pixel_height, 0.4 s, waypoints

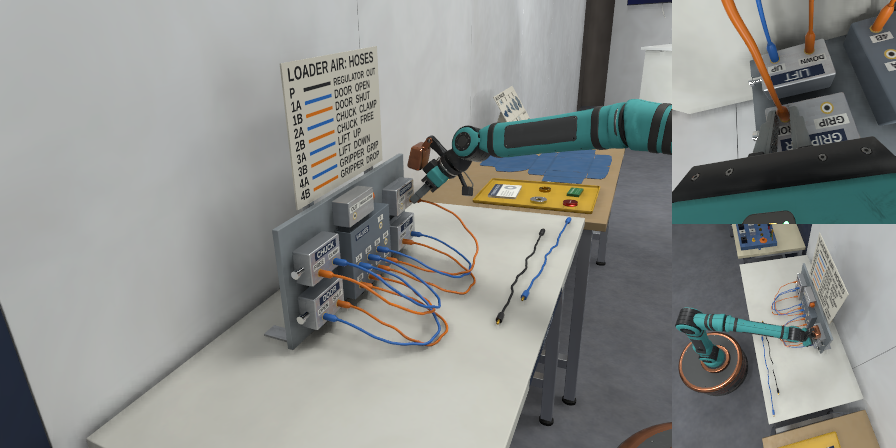R 190 476 1388, -61 71 35, -50 -1 -87, 17. Camera 650, -3 36 93, 100 8 0

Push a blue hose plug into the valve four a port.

R424191193501493500507
